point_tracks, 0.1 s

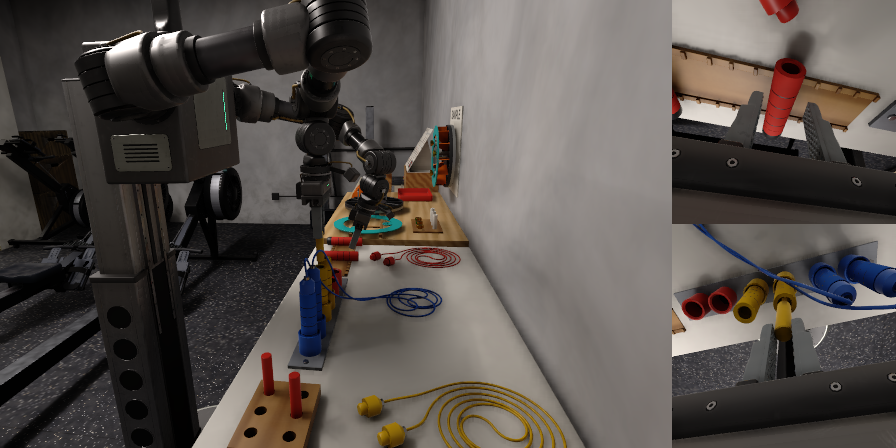R -39 17 876, 3 96 26, -15 27 -95, 17. L 59 65 1298, -31 90 30, -15 26 -95, 42. Base. Camera 474, -2 -96 -26
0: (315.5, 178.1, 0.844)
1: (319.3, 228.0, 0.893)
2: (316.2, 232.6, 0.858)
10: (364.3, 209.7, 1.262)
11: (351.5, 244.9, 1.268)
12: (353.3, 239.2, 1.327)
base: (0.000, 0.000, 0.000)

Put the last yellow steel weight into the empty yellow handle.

0: (315.8, 179.6, 0.844)
1: (318.6, 230.4, 0.885)
2: (316.9, 232.9, 0.866)
10: (364.2, 209.7, 1.261)
11: (351.4, 244.9, 1.267)
12: (353.3, 239.2, 1.327)
